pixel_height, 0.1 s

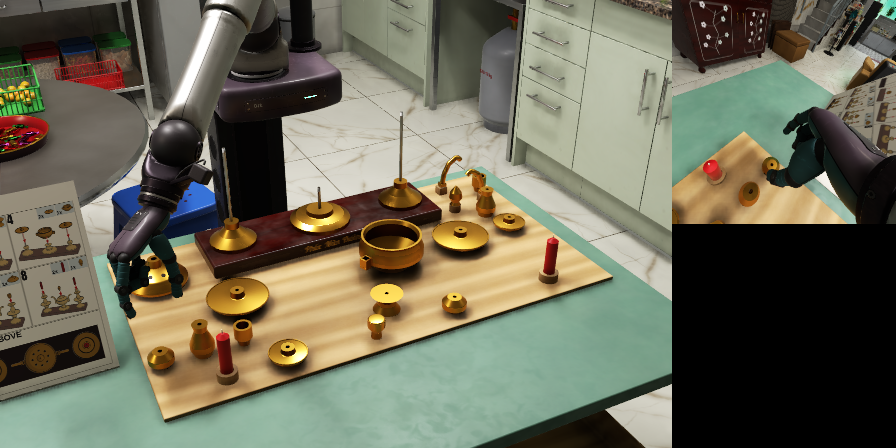R -291 675 950, 19 95 -26, -73 -4 -68, 42, tips 15 8 125, 15 86 125, 7 43 74, -10 40 66, -22 39 60. Base. Camera 809, -1 50 86, 100 3 0

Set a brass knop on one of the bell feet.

R154320093495519493499t501501500i500500500m500500500r500500500l500500500 B500500500
